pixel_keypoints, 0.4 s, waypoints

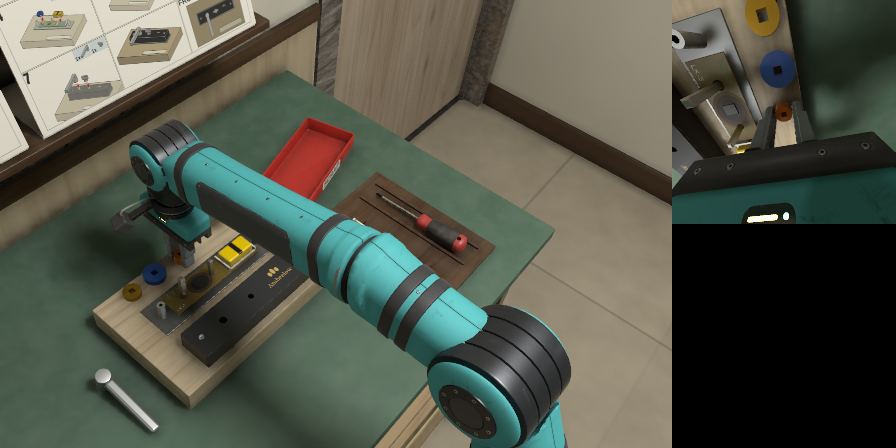R -258 50 1167, -8 66 75, -77 -52 38, 23. Base. Camera 992, 8 -65 -75

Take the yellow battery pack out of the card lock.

R338464493357551492334524496 B500500500
